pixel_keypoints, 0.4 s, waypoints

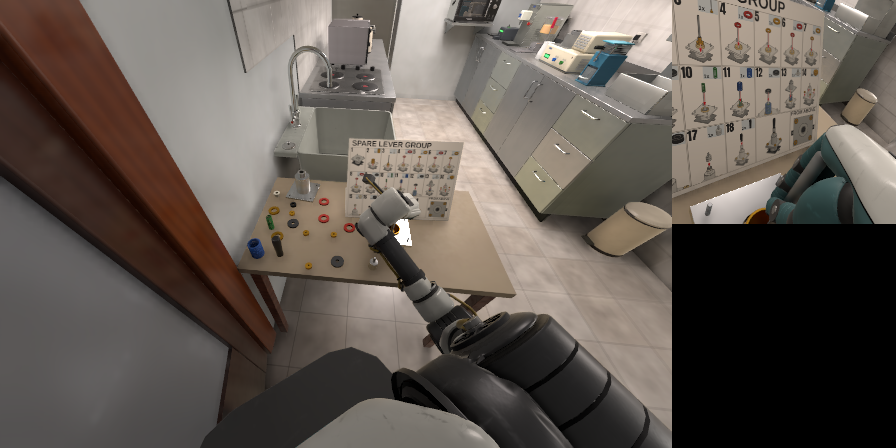R 195 -33 743, -6 39 92, 81 -53 28, 0, tips 17 42 124, 17 52 125, 7 45 63, -10 43 56, -22 42 51. Base. Head -29 46. Camera 672, 2 -67 -74

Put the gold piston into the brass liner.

R571451488556482489560477490t500512495i502489495m500499501r500500500l501499501 B500500500
